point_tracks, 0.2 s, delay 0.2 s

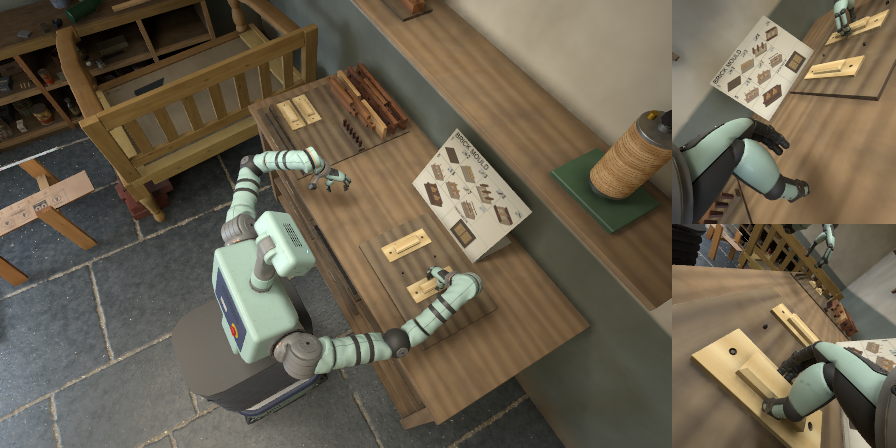R 352 211 1432, -2 50 87, -46 -77 44, 31, tips 13 16 104, 18 59 105, 4 60 105. L 6 -134 1511, 1 50 87, -99 13 -7, 47, tips 12 -9 105, 18 -69 105, 3 -69 105. Base. Camera 1388, 0 -50 -87
0: (440.9, 268.2, 1.328)
1: (436.5, 287.5, 1.421)
2: (428.5, 275.7, 1.443)
3: (0.013, 0.016, 0.104)
4: (0.018, 0.059, 0.105)
5: (0.004, 0.060, 0.105)
10: (336.5, 168.4, 1.407)
11: (327.8, 188.9, 1.508)
12: (345.3, 186.7, 1.513)
13: (0.012, -0.009, 0.105)
14: (0.018, -0.069, 0.105)
15: (0.003, -0.069, 0.105)
base: (0.000, 0.000, 0.000)

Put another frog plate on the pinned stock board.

0: (440.8, 268.3, 1.328)
1: (437.1, 288.5, 1.419)
2: (427.9, 274.9, 1.444)
3: (0.013, 0.012, 0.104)
4: (0.018, 0.064, 0.106)
5: (0.004, 0.064, 0.105)
10: (336.5, 168.4, 1.407)
11: (327.9, 189.0, 1.508)
12: (345.3, 186.7, 1.513)
